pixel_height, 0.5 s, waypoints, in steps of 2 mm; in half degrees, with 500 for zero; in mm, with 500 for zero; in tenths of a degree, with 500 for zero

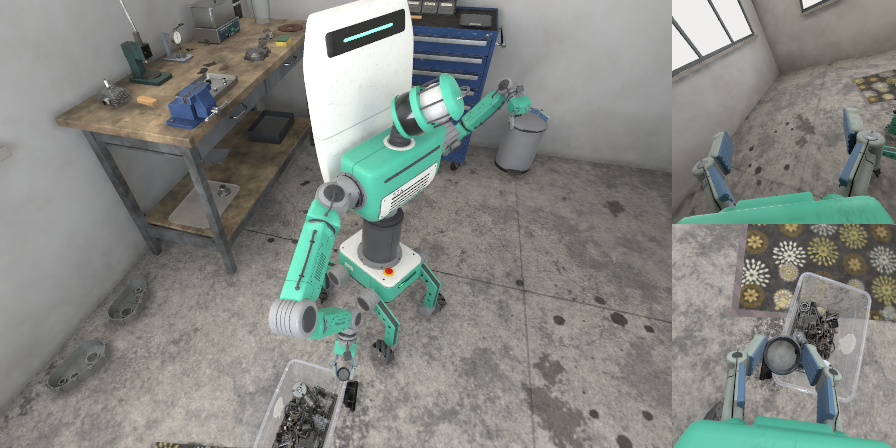R -5 1268 543, -10 83 -55, -98 2 20, 45. L 745 731 1289, 15 23 -96, -98 14 -12, 116. Base. Camera 1611, -2 70 71, 100 2 0

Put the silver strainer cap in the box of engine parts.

R310376119503536501489 L530123439500500500500 B500500500
